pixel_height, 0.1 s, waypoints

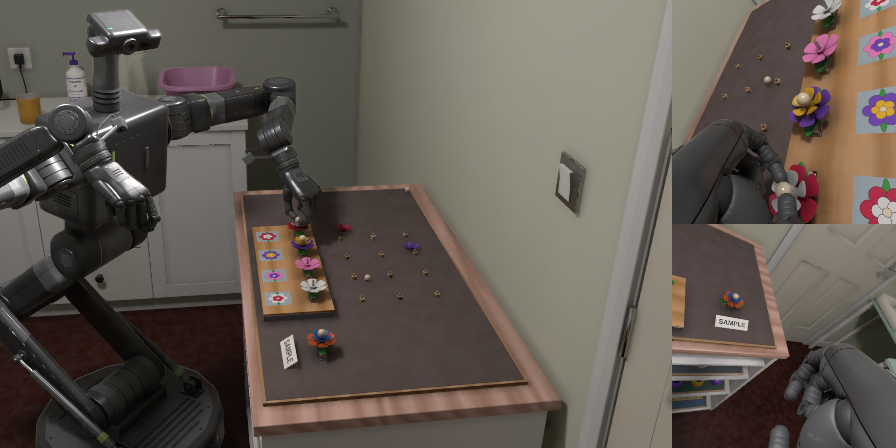R -361 633 1270, 0 100 0, 89 0 -45, 14, tips 17 27 106, 18 67 108, 6 43 74, -10 40 66, -21 39 60. L -76 828 1731, 0 100 0, -70 0 71, 4, tips 18 -33 106, 19 -59 108, 6 -45 63, -10 -43 56, -22 -42 51. Base. Camera 893, 1 43 90, 100 -2 0

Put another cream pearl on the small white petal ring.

R133231260500501500499i500500500m500500500r500500500l500500501 L298221066500500501502t500502500i500498500m500500500r500500500l501500500 B500499500
